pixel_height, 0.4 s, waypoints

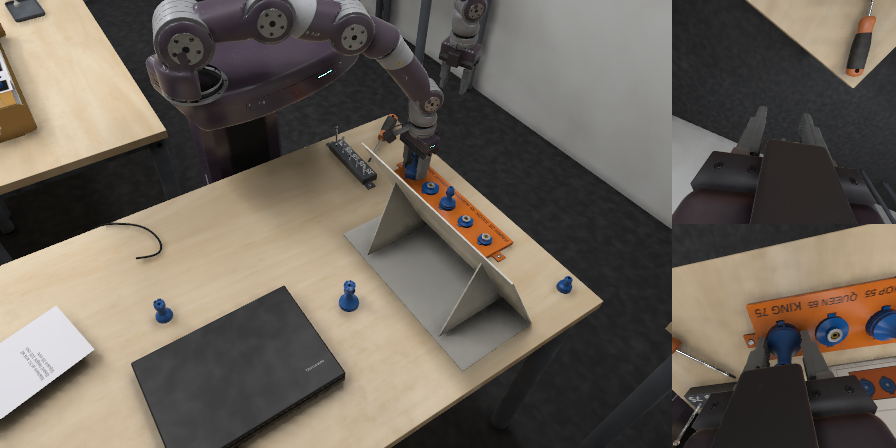R 211 910 1012, 0 100 0, 54 0 -84, 45. L 325 792 1219, -1 100 0, -82 -1 57, 48. Base. Camera 942, 0 75 67, 100 0 0

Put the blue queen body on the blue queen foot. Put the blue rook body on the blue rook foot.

R414165040500500500511 L452085152500500500516 B500500500
